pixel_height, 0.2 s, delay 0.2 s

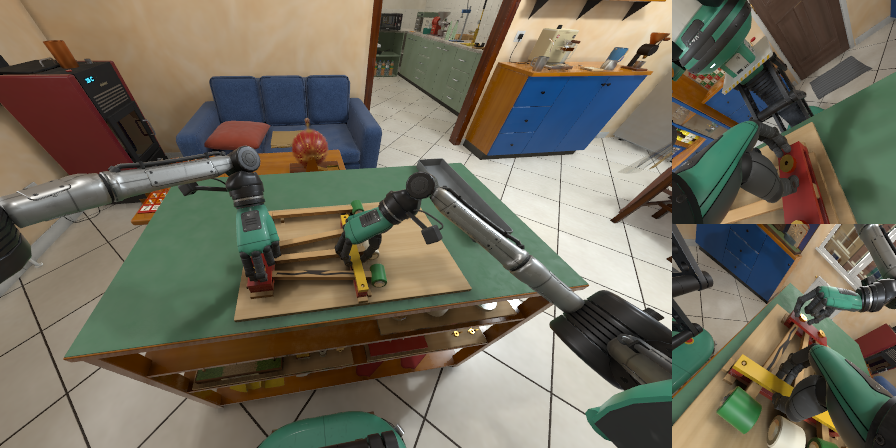R 57 433 319, -5 100 -1, -99 -5 -15, 18, tips 15 32 124, 24 64 125, 6 65 125, -10 43 56, -22 42 51. L -164 419 286, 1 100 -4, -31 4 95, 35, tips 16 -22 125, 24 -72 125, 6 -72 126, -10 -40 66, -21 -39 59. Base. Head -8 37. Camera 486, 1 71 71, 100 -2 0

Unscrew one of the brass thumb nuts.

R356258053500500500485t501510497i499494499m500496499r500500500l500500500 L257266066500497500485t500493499i500507499m500508499r500500500l500500500 B500500500
